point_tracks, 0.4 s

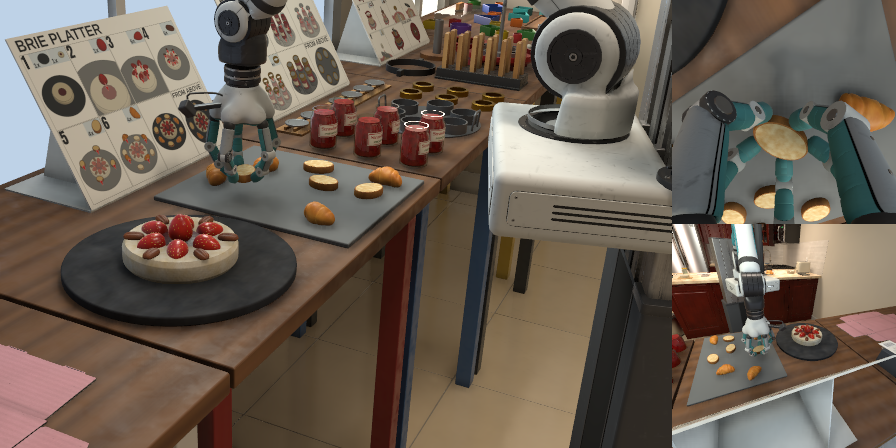R -159 -93 1429, -5 91 40, 36 -36 86, 46, tips 0 -31 146, 20 -7 145, 18 24 145, -18 25 145, -29 -9 146. Camera 1413, 4 -92 -40
0: (241.4, 99.6, 1.380)
1: (232.2, 174.3, 1.401)
2: (249.8, 162.5, 1.457)
3: (0.000, -0.031, 0.146)
4: (0.020, -0.007, 0.145)
5: (0.018, 0.024, 0.145)
6: (-0.018, 0.025, 0.145)
7: (-0.029, -0.009, 0.146)

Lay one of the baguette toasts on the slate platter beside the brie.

0: (194.5, 99.5, 1.302)
1: (186.5, 176.8, 1.330)
2: (205.9, 167.8, 1.371)
3: (0.000, -0.029, 0.145)
4: (0.018, -0.005, 0.144)
5: (0.016, 0.022, 0.144)
6: (-0.016, 0.023, 0.144)
7: (-0.025, -0.008, 0.145)
